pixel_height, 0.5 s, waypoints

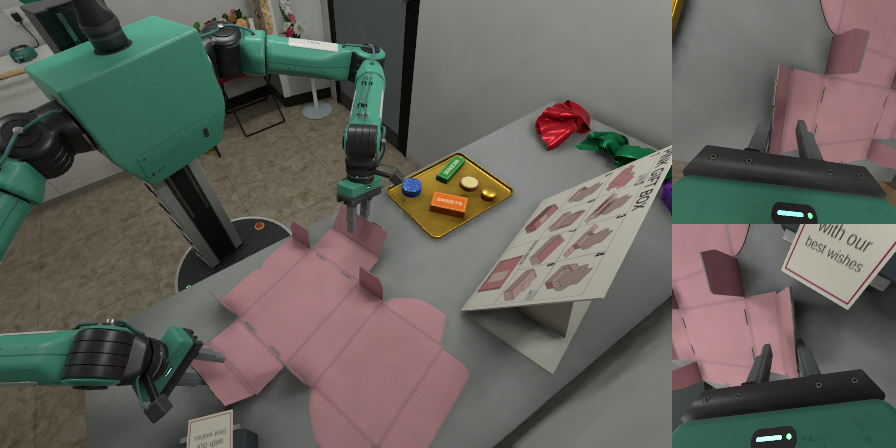R -301 632 181, 36 92 16, -57 36 -74, 36. L -6 633 515, -11 92 -37, -66 -35 -67, 36. Base. Camera 695, -7 77 63, 100 9 0

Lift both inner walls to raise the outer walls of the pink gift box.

R214368053499500500464 L356227053501500499464 B500500500
